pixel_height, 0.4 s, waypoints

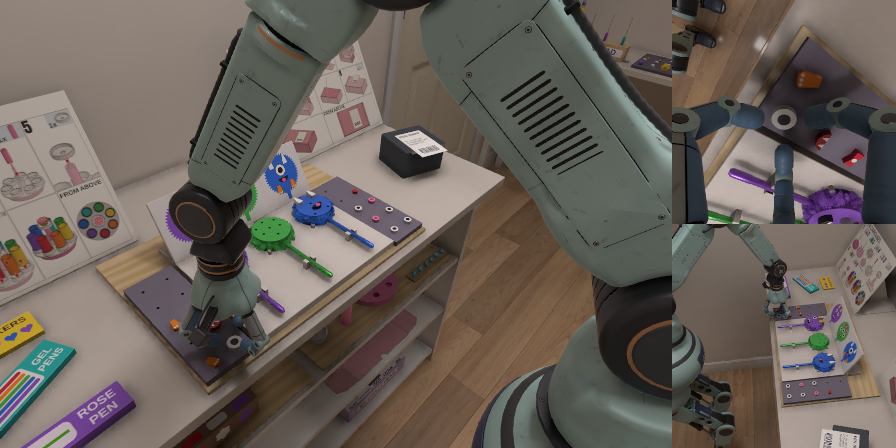R -131 568 432, 0 100 0, -78 0 62, 37, tips 0 -27 132, 23 13 133, -23 13 132. Base. Camera 606, 3 62 78, 100 -4 0

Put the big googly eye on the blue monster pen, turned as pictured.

R234343022500501500486t500507500i493496499m506496500 B500500500
